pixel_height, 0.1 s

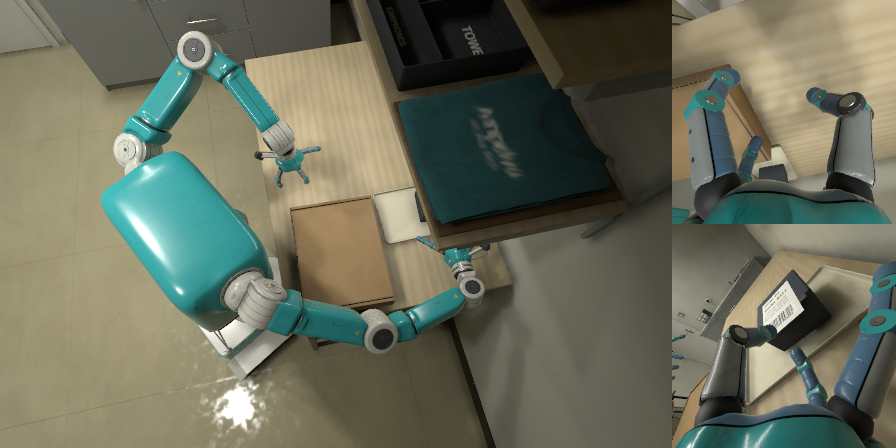R 355 1138 465, -11 24 97, 3 97 -24, 26, tips 0 -20 123, 96 0 108, 0 20 123, -100 0 105. L -125 1076 644, 12 99 10, -67 1 74, 75, tips 0 40 123, 65 0 123, 0 -48 123, -98 0 106. Base. Camera 1226, 0 92 39, 100 0 0

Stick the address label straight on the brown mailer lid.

R447227085502500501501t500500500i502500498m500500500r499500500 L295170150t500500500i500500500m500499500r500500500 B500500500
